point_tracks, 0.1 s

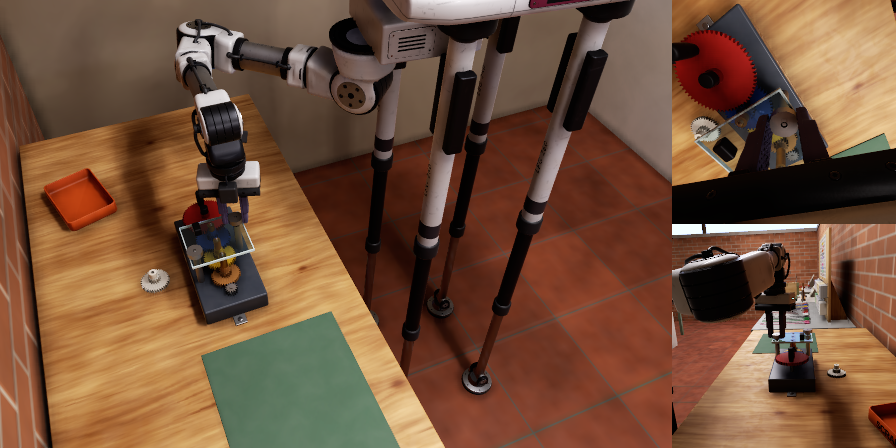R -197 -15 1209, -1 69 72, 100 -4 5, 27. Base. Camera 1850, 1 -69 -73
0: (226.7, 168.7, 1.123)
1: (221.9, 215.6, 1.208)
2: (246.2, 214.6, 1.210)
base: (0.000, 0.000, 0.000)

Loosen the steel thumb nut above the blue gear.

0: (226.7, 168.7, 1.123)
1: (219.1, 215.8, 1.208)
2: (249.0, 214.5, 1.211)
